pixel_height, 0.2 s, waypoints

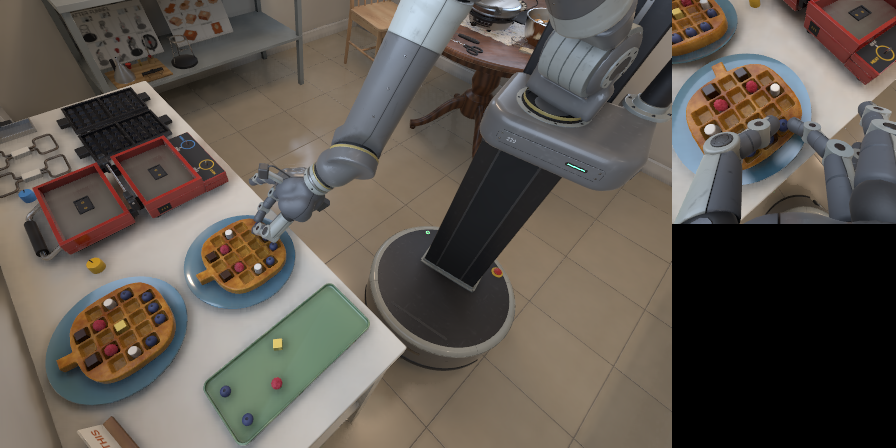R -138 582 452, -68 73 1, -3 -4 100, 9, tips 0 -18 176, 30 103 172, 0 14 178, -30 111 168. Camera 635, 4 79 61, 100 -5 0

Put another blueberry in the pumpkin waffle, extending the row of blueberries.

R260221053500500500498i500500500m500500500r500501499
